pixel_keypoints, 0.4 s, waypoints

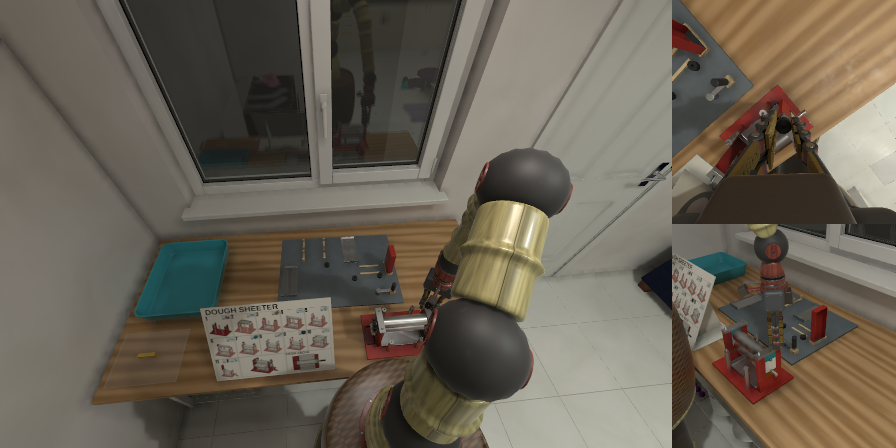R 333 287 969, 0 67 75, 84 40 -36, 22. Base. Camera 1090, 0 -67 -74

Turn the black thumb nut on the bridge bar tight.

R600593500591614498592622499 B500500500
